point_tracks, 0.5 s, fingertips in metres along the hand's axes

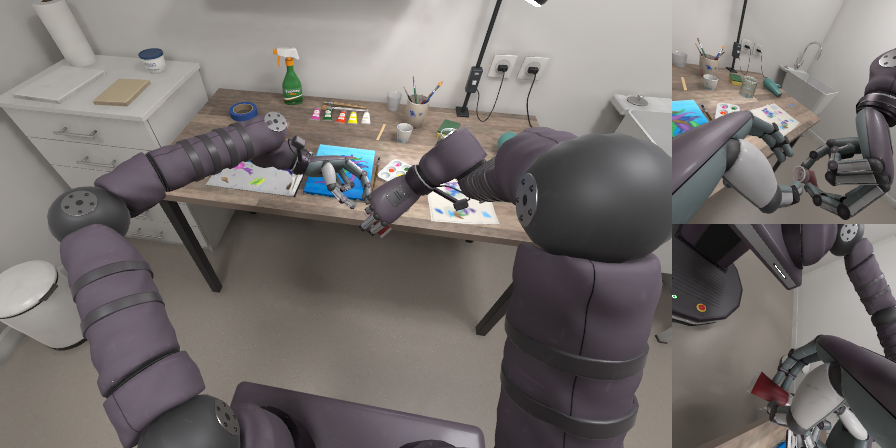R 96 -11 762, -26 21 94, -74 58 -34, 21, tips 16 22 139, 24 60 141, 7 58 140, -9 36 57, -23 36 52. L 53 -62 770, 61 79 0, -68 53 -51, 35, tips 15 -17 139, 24 -66 141, 7 -67 140, -9 -32 70, -22 -31 63. Camera 714, 0 -65 -76
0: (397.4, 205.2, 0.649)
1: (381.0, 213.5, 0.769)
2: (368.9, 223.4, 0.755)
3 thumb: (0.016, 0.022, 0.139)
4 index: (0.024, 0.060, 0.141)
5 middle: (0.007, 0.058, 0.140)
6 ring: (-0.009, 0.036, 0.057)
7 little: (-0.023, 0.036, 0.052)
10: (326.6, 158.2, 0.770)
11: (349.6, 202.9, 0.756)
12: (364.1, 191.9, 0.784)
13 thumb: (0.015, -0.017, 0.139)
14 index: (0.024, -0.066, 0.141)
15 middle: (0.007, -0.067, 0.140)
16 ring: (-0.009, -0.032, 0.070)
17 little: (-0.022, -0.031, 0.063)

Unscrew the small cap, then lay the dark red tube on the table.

0: (398.0, 204.8, 0.649)
1: (379.4, 214.8, 0.767)
2: (371.6, 221.2, 0.758)
3 thumb: (0.016, 0.035, 0.137)
4 index: (0.023, 0.053, 0.138)
5 middle: (0.006, 0.053, 0.137)
10: (328.8, 160.4, 0.772)
11: (351.9, 204.8, 0.755)
12: (366.4, 193.9, 0.783)
13 thumb: (0.015, -0.017, 0.140)
14 index: (0.024, -0.067, 0.141)
15 middle: (0.007, -0.067, 0.141)
